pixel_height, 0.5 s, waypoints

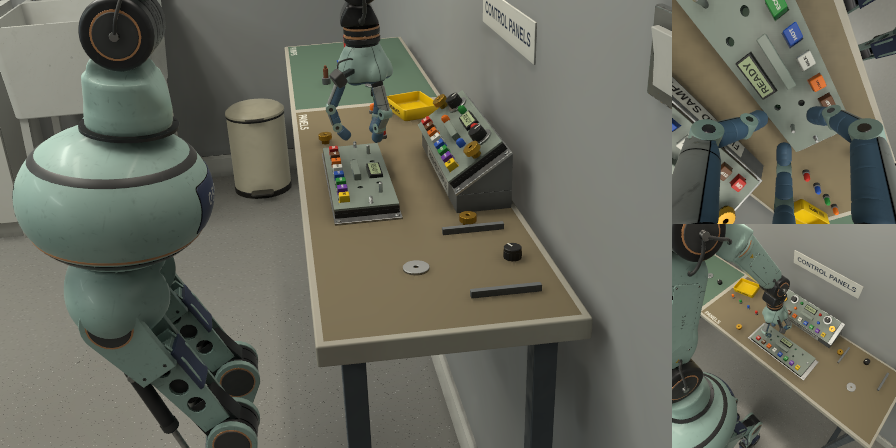R 20 469 1338, 0 100 -1, -53 1 85, 44, tips 0 -28 146, 31 17 146, -23 13 146. Base. Camera 542, -3 43 90, 100 7 0

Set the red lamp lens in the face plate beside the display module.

R381113050501524500493t500501500i492496500m500500500 B500500500
